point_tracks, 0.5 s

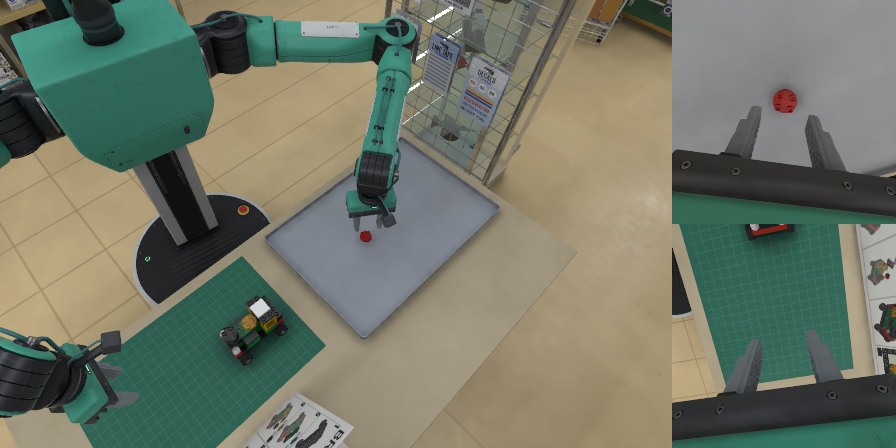R -360 271 713, 18 39 90, 68 61 -41, 46. L 81 1 1074, -1 55 83, -99 13 -10, 47. Base. Camera 963, 1 -55 -84
0: (66.4, 380.3, 0.605)
1: (111.2, 369.7, 0.727)
2: (129.7, 399.8, 0.700)
10: (370.7, 194.6, 0.974)
11: (353.9, 225.2, 1.070)
12: (379.8, 221.6, 1.077)
base: (0.000, 0.000, 0.000)

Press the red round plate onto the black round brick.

0: (66.4, 380.6, 0.605)
1: (111.2, 369.9, 0.727)
2: (129.7, 400.0, 0.700)
10: (370.0, 195.0, 0.973)
11: (353.2, 225.5, 1.070)
12: (379.1, 222.0, 1.077)
base: (0.000, 0.000, -0.001)
